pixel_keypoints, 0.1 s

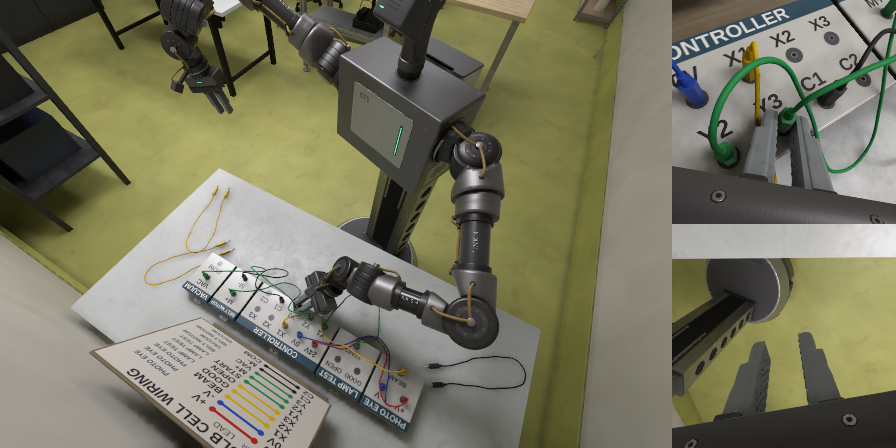R -348 -359 937, 26 54 80, -91 -13 38, 26. L -110 244 881, -70 55 46, -32 -81 49, 13. Base. Camera 946, 3 -53 -84

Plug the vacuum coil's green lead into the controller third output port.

R365273500 L490593499461616496462626503 B500500500
